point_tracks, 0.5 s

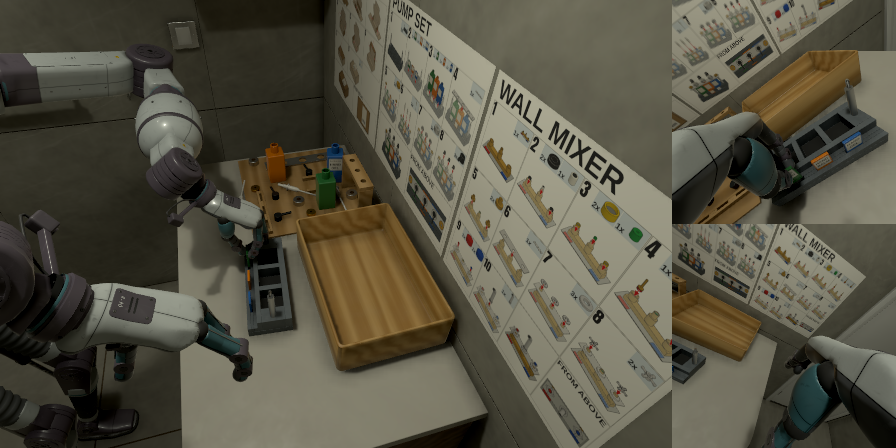R -195 178 533, -2 72 69, 99 -7 10, 119, tips 21 -14 152, 30 130 154, 6 130 154. L -214 60 1011, -2 72 69, -98 11 -14, 0, tips 21 -48 153, 34 -68 154, 8 -67 155. Camera 1711, 2 -72 -69
0: (154.9, 308.3, 0.450)
1: (124.2, 369.0, 0.527)
2: (237.0, 358.2, 0.540)
3: (0.021, -0.014, 0.152)
4: (0.030, 0.130, 0.154)
5: (0.006, 0.130, 0.154)
10: (238.7, 210.9, 0.928)
11: (241.6, 248.3, 1.010)
12: (250.0, 247.3, 1.013)
13: (0.021, -0.048, 0.153)
14: (0.034, -0.068, 0.154)
15: (0.008, -0.067, 0.155)

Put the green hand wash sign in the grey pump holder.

5: (0.006, 0.130, 0.155)
10: (237.9, 214.2, 0.937)
11: (241.9, 251.2, 1.019)
12: (250.3, 250.2, 1.021)
13: (0.024, -0.071, 0.144)
14: (0.031, -0.057, 0.149)
15: (0.008, -0.056, 0.149)
